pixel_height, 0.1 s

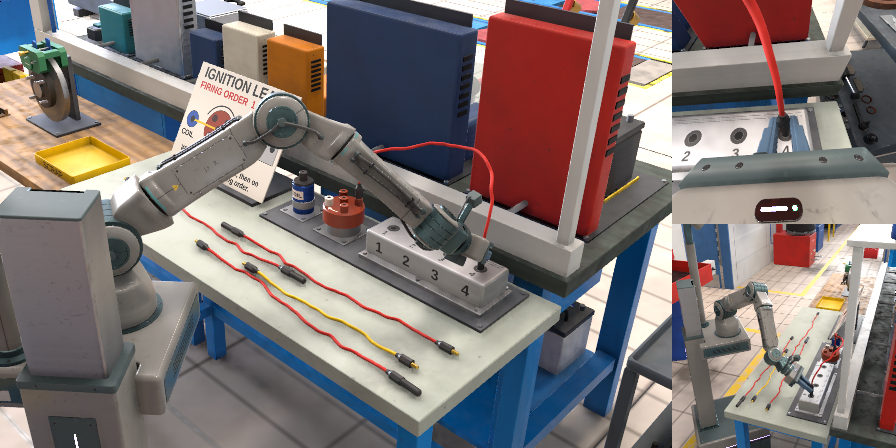R 320 857 1391, 55 60 58, 73 -1 -69, 16. Base. Camera 983, 1 49 87, 100 -1 0

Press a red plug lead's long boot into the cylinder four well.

R479260104500500500484 B500500500
